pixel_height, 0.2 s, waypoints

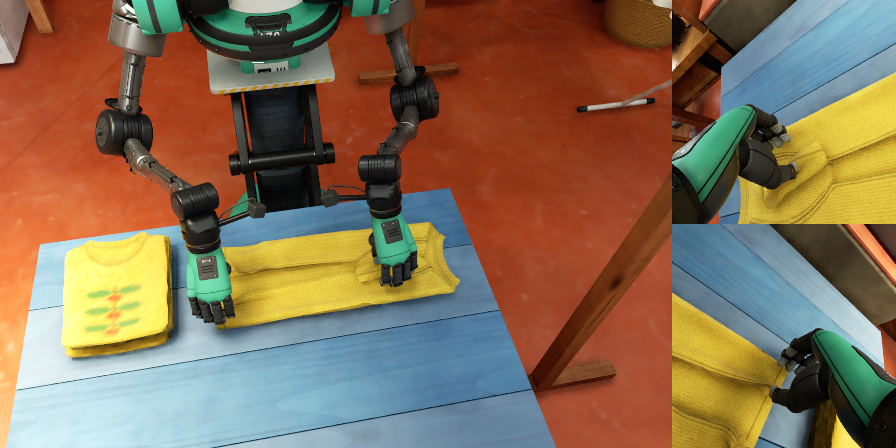R -202 938 541, 0 99 12, 18 12 -98, 30, tips 15 24 125, 21 69 125, 4 69 125, -12 70 122, -28 71 109. L 96 939 616, -4 99 11, -32 -12 94, 30, tips 15 -24 124, 21 -69 126, 4 -69 125, -13 -70 122, -28 -72 109. Base. Camera 988, 1 79 61, 100 -1 0

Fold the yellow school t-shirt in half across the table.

R225300043507499502500t500500500i500500500m500500500r500500500l500499500 L376272042507495502500t500500500i500500500m500500500r500500500l500500500 B500500500
